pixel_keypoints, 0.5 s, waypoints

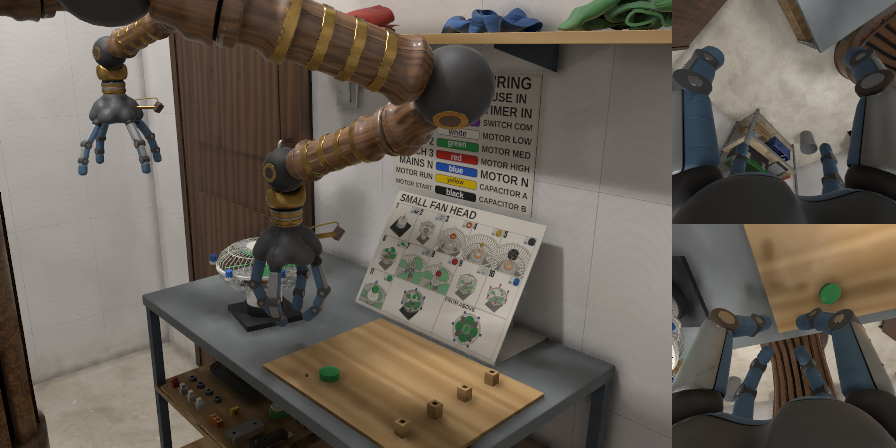R -92 170 1234, 1 96 29, -33 27 -90, 54, tips 0 -37 179, 37 0 179, 0 37 179, -37 0 179. L -569 -163 1661, 1 96 28, 77 17 -62, 195, tips 0 110 179, 110 0 179, 0 -110 179, -110 0 179. Base. Camera 634, -1 -96 -28

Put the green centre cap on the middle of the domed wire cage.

R492613465505687464479712468t500500500i500500500m500500500r500500500 L282339500310414500265401500 B500500500
